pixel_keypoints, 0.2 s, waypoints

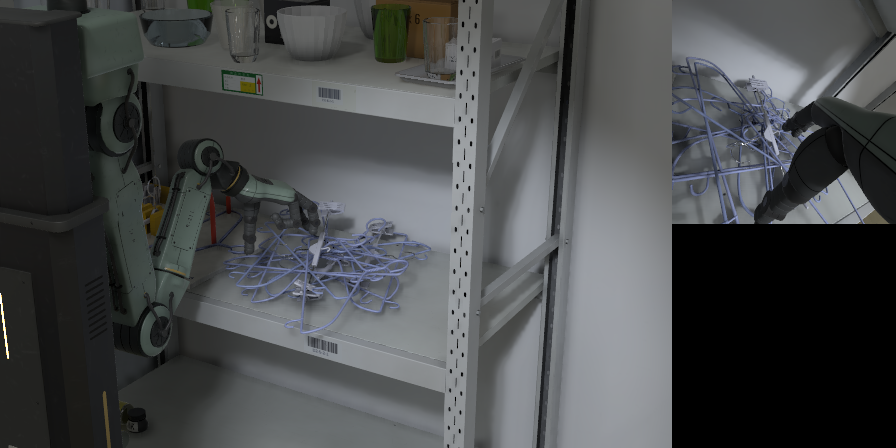R -115 24 2187, 17 87 47, 90 -33 28, 115, tips 19 -12 148, 31 123 150, 8 125 150, -13 48 80. Base. Camera 901, -1 -94 -35

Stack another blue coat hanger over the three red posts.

R445456481426547487490521474t500500500i500502499m500500500r500500499 B500500501
